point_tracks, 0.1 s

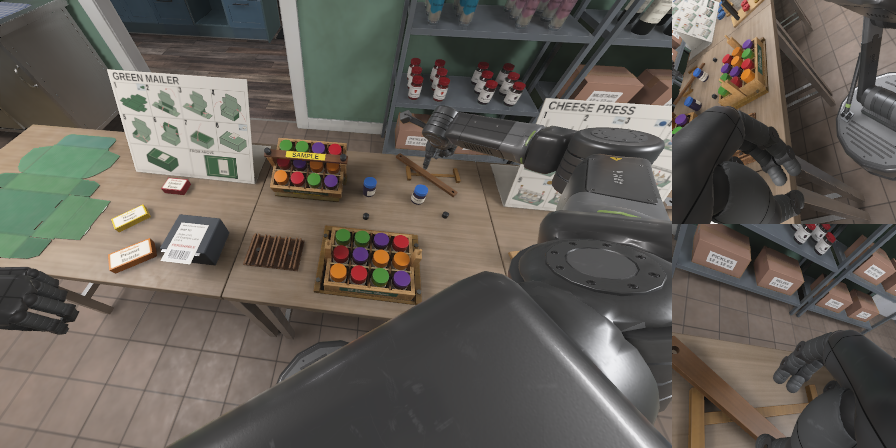R 306 -208 816, 2 54 84, 60 -68 42, 47, tips 15 16 125, 24 78 126, 6 78 125, -10 40 66, -21 39 60. L -440 156 391, 0 56 83, -99 11 -7, 10, tips 15 -34 125, 24 -60 125, 6 -59 125, -10 -40 66, -21 -39 59. Base. Head -27 56. Camera 1459, 0 -56 -83
0: (442.3, 126.9, 0.715)
1: (425.0, 164.7, 0.802)
2: (434.0, 153.0, 0.830)
3: (0.015, 0.016, 0.125)
4: (0.024, 0.078, 0.126)
5: (0.006, 0.078, 0.125)
6: (-0.010, 0.040, 0.066)
7: (-0.021, 0.039, 0.060)
10: (-46.1, 300.0, 0.291)
11: (40.6, 324.7, 0.390)
12: (61.6, 322.0, 0.392)
13: (0.015, -0.034, 0.125)
14: (0.024, -0.060, 0.125)
15: (0.006, -0.059, 0.125)
16: (-0.010, -0.040, 0.066)
17: (-0.021, -0.039, 0.059)
base: (0.000, 0.000, 0.000)
head: (-0.472, 0.977)

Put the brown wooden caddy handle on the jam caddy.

0: (438.9, 132.8, 0.737)
1: (421.6, 168.4, 0.826)
2: (433.1, 158.1, 0.850)
10: (-45.9, 299.7, 0.291)
11: (40.7, 324.5, 0.390)
12: (61.7, 321.8, 0.392)
13: (0.015, -0.035, 0.125)
